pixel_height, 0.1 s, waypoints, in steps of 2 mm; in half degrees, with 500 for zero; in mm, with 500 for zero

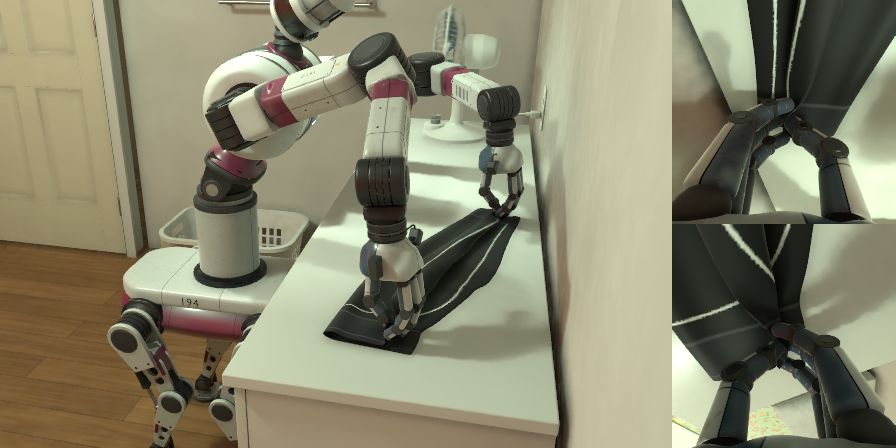R 94 565 912, 11 99 -7, 86 -13 -49, 0, tips 0 -8 146, 23 -4 144, 0 10 149, -23 -2 145. L 372 566 1403, 12 99 -6, -87 13 48, 0, tips 0 9 146, 23 1 146, 0 -9 149, -23 2 144. Camera 1400, 0 40 92, 100 0 0

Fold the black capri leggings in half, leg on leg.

R394323417500500500499t500515493i500498500m500485495r500498499 L505208417499499499499t500484492i500504497m500514494r500501499
